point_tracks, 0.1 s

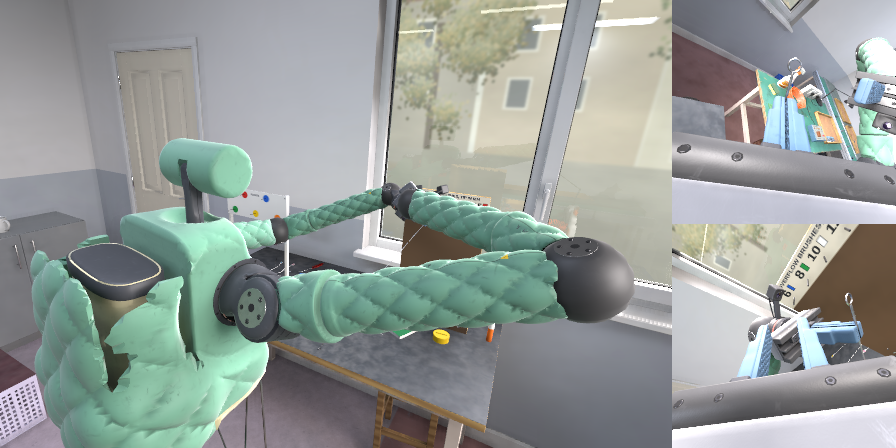R 269 -87 1154, 28 -16 95, 60 80 -4, 30. L 299 -8 1194, 43 51 -74, -63 -43 -65, 1. Base. Camera 856, 4 -95 -30
0: (414.8, 200.0, 1.040)
1: (412.3, 190.5, 1.155)
2: (421.6, 202.6, 1.153)
10: (402.7, 204.0, 1.283)
11: (421.5, 219.3, 1.187)
12: (424.4, 222.0, 1.201)
base: (0.000, 0.000, 0.000)

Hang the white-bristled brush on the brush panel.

0: (413.8, 203.0, 1.050)
1: (409.4, 191.3, 1.163)
2: (420.3, 201.7, 1.163)
10: (396.8, 197.4, 1.311)
11: (412.1, 210.1, 1.207)
12: (415.7, 212.5, 1.218)
